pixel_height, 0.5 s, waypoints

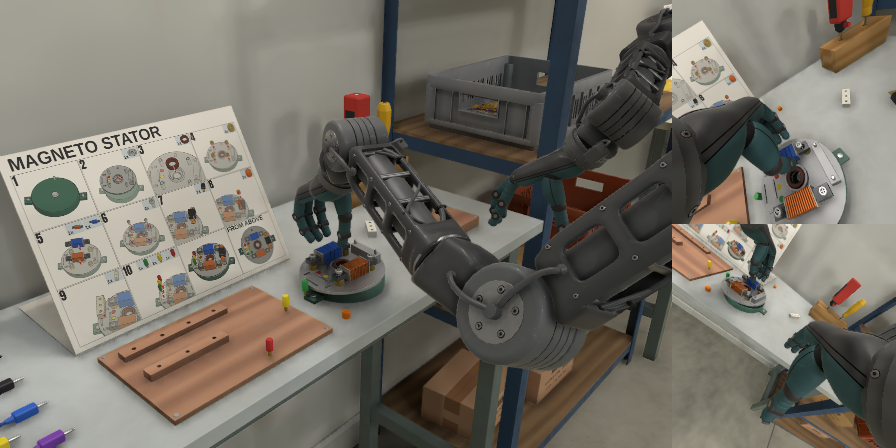R 305 420 924, 0 100 0, -77 0 64, 96, tips 15 -12 123, 21 106 124, 4 106 125, -13 107 122. L -3 454 963, 13 99 10, 64 0 -77, 32, tips 15 -24 124, 21 -70 125, 4 -70 125, -12 -71 121. Base. Camera 529, 0 41 91, 100 -1 0

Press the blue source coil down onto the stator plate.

R528227109 L331244057500500500501t500500500i500500500m500500500r500500500 B500500500
